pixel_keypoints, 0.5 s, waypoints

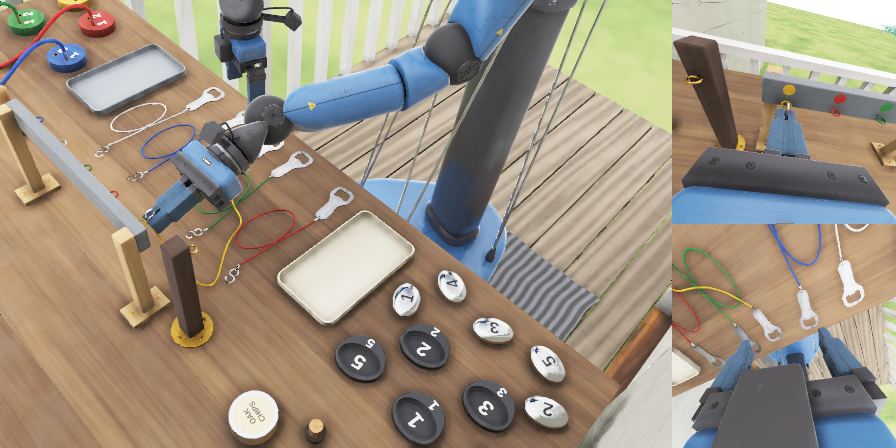R -166 -247 1099, -8 63 78, -46 -71 53, 94. L -257 -5 861, -70 68 -22, -70 -59 40, 3. Camera 833, 8 -63 -78

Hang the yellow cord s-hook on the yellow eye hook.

R406212500 L378421501311498500319509503
